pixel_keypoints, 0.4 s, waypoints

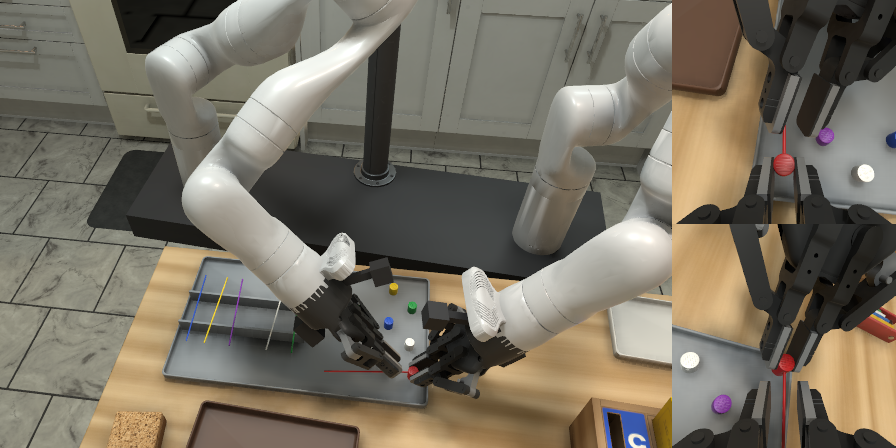R 65 177 753, 68 68 28, -1 39 -92, 18. L 122 193 753, -60 53 60, 2 -74 67, 13. Camera 1554, 0 -67 -74

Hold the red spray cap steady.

R461566466525642473526671462 L650668518585714514586734526
